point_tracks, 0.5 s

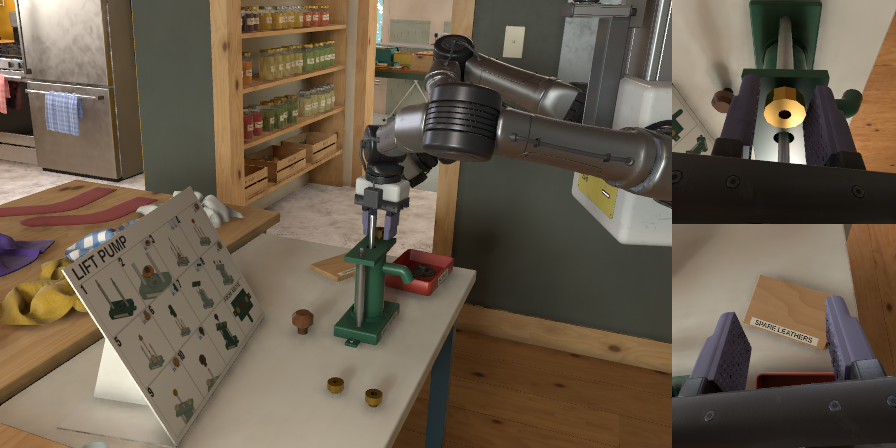R 106 -97 1488, -75 46 48, 37 -30 88, 57. L 88 11 1290, -3 94 34, 85 21 -49, 35. Base. Camera 617, 3 -94 -33
0: (423.8, 153.9, 1.431)
1: (376.0, 185.0, 1.454)
2: (386.5, 176.7, 1.522)
10: (382.7, 169.9, 1.249)
11: (391.4, 231.3, 1.276)
12: (367.0, 225.5, 1.303)
base: (0.000, 0.000, 0.000)

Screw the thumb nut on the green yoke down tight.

0: (423.9, 153.7, 1.431)
1: (376.1, 184.8, 1.454)
2: (386.5, 176.5, 1.522)
10: (382.7, 169.7, 1.249)
11: (384.2, 228.8, 1.287)
12: (374.3, 227.6, 1.292)
